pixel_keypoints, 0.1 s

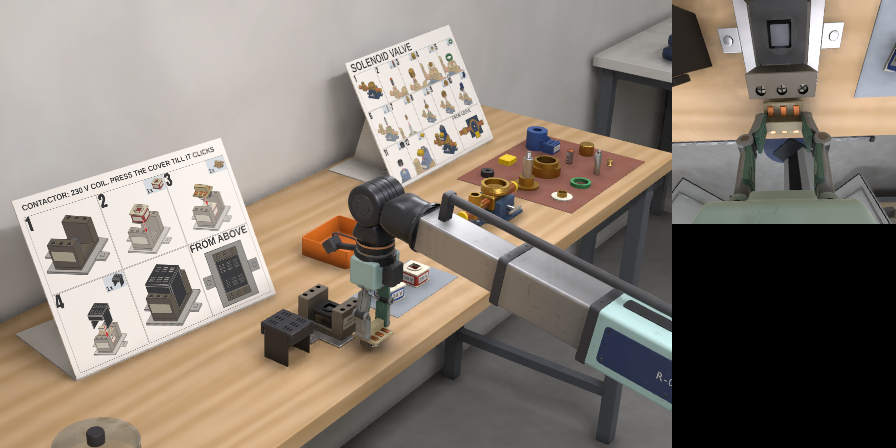R 62 168 1884, -1 90 43, 61 -33 72, 43. Base. Camera 1003, 2 -90 -43

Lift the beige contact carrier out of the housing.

R538559502521668498549638505
